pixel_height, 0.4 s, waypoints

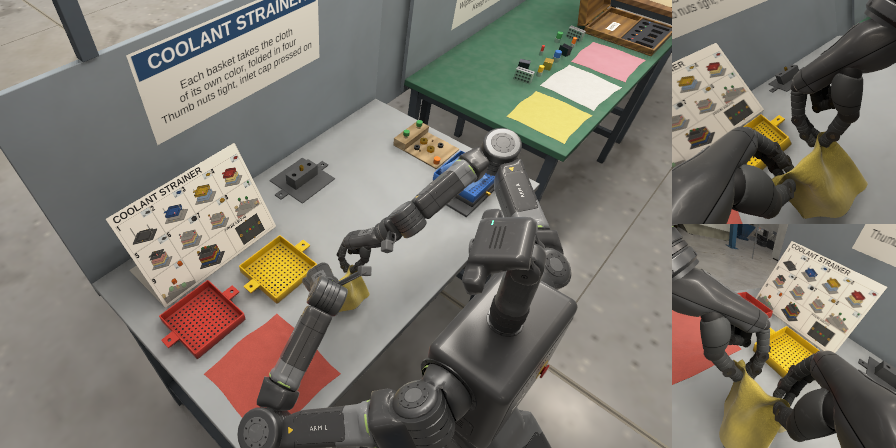R 43 1055 769, -17 96 -24, -92 -7 39, 0, tips 16 43 122, 23 58 124, 6 58 124, -10 43 56, -22 42 51. L -6 1065 713, 23 95 19, 45 7 -89, 1, tips 16 -42 122, 24 -57 125, 7 -58 124, -10 -42 56, -22 -42 51. Base. Camera 1188, 0 75 66, 100 0 0

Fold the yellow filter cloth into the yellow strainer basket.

R345263149499500499501t500508497i499494498m499496498r500500499l501499502 L326282142500500500499t500490496i499507497m500505498r500501501l501501501 B500500500
